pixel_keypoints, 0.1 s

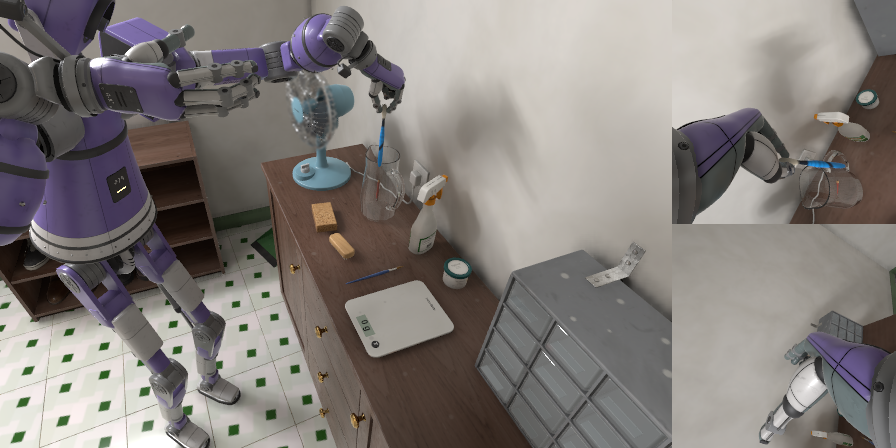R -145 -207 497, 66 -57 49, 75 56 -36, 96, tips 15 -12 123, 21 106 124, 4 106 125, -13 107 122. L 119 -283 1008, 0 52 85, -100 -1 0, 1, tips 15 -35 125, 16 -58 125, 6 -44 71, -10 -40 62. Camera 820, 0 -77 -64

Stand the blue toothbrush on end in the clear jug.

R290304500 L555254525545314523551314524t500497499i501503499m500500500r500500500
